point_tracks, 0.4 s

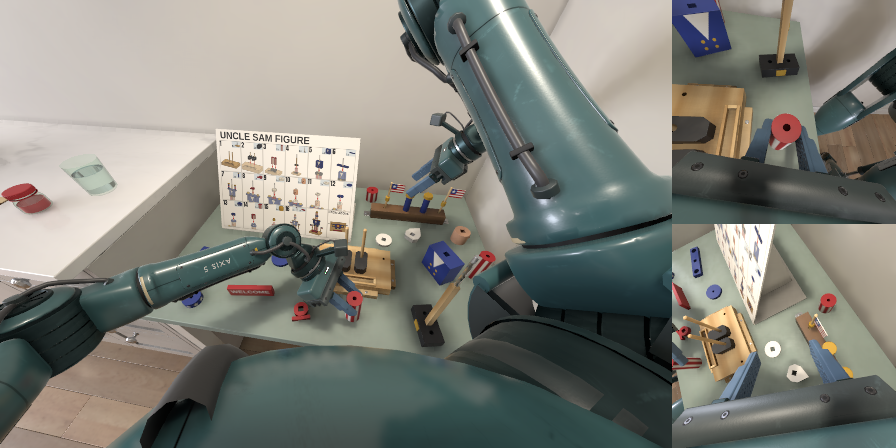R 205 -105 580, -52 42 75, 40 -65 65, 68. L 37 169 486, 67 66 34, -34 68 -65, 33. Base. Head -26 45. Camera 532, 0 -70 -71
0: (456.7, 152.0, 0.490)
1: (411.0, 192.2, 0.551)
2: (416.8, 173.9, 0.608)
10: (313.4, 267.7, 0.446)
11: (348.4, 312.0, 0.469)
12: (355.5, 290.1, 0.504)
base: (0.000, 0.000, 0.000)
head: (-0.457, 0.790)

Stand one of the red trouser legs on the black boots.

10: (310.9, 252.6, 0.423)
11: (350.7, 291.9, 0.458)
12: (353.3, 283.5, 0.471)
